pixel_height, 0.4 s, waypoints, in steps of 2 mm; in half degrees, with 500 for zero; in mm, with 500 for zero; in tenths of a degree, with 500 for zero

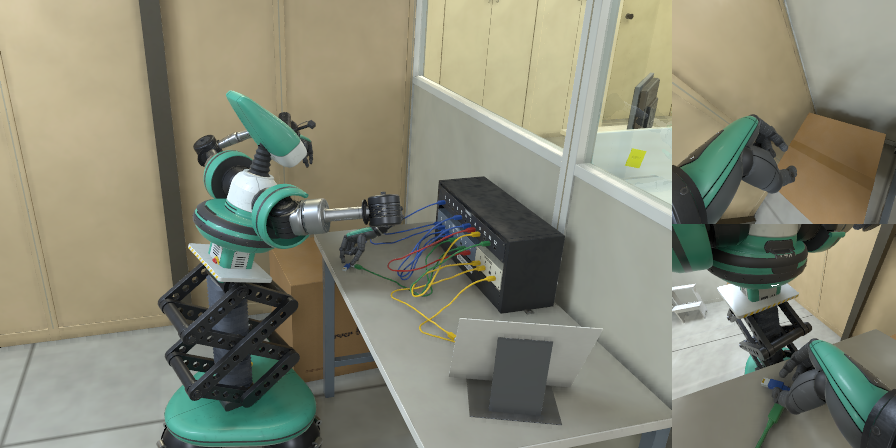R 44 993 1907, -29 77 -57, -91 -3 41, 8, tips 15 30 124, 15 63 125, 7 44 74, -10 40 66, -21 39 60. L -108 814 2420, 21 98 -7, -31 0 -95, 14, tips 15 -27 124, 15 -68 126, 6 -43 74, -10 -40 66, -21 -39 59. Base. Camera 1776, 0 41 91, 100 0 0

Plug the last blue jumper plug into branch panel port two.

R347263386500500501493t500504500i501494500m500500500r500500500l500500500 L308162481500500500501t500500500i500500500m500500500r500500500l500500500
